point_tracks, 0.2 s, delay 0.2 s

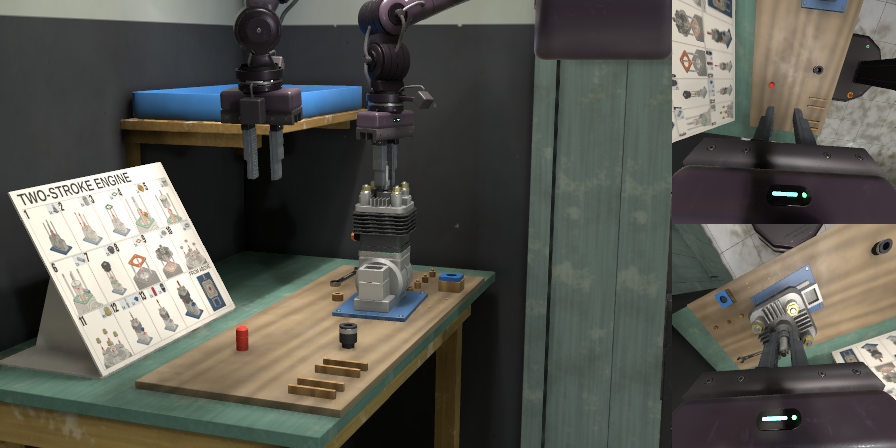R 87 -80 1798, -1 98 17, -64 13 -76, 15. L -106 -79 1493, 3 96 27, 96 5 -29, 26. Base. Camera 475, 0 -98 -17
0: (384.8, 110.6, 1.777)
1: (389.5, 177.1, 1.811)
2: (377.7, 179.0, 1.784)
10: (259.5, 88.9, 1.460)
11: (278.2, 170.2, 1.486)
12: (249.1, 169.0, 1.499)
base: (0.000, 0.000, 0.000)

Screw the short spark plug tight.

0: (385.8, 110.7, 1.776)
1: (392.9, 178.2, 1.796)
2: (376.3, 178.1, 1.796)
10: (260.0, 88.6, 1.460)
11: (278.6, 169.9, 1.486)
12: (249.4, 168.7, 1.499)
